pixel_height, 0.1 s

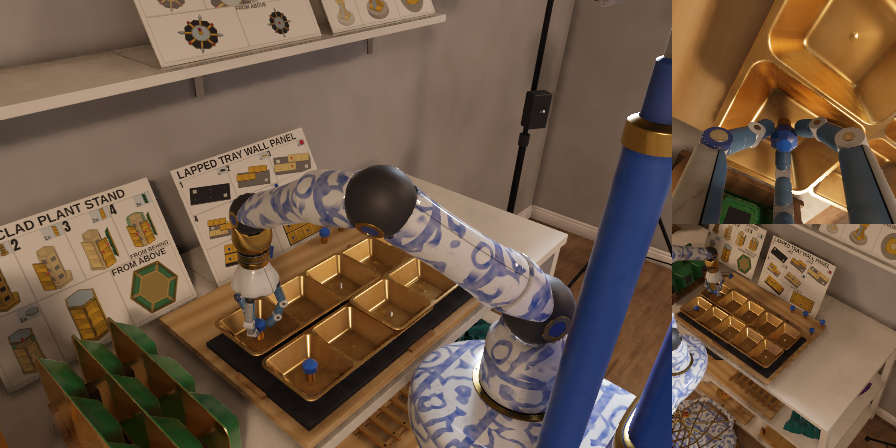R -148 728 857, 0 100 0, 77 0 -64, 27, tips 0 -20 146, 18 11 146, -21 11 146. Base. Camera 810, 0 50 87, 100 -1 0

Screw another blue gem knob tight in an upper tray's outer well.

R258322081500470500503t500498500i502501500m499502500 B500500500
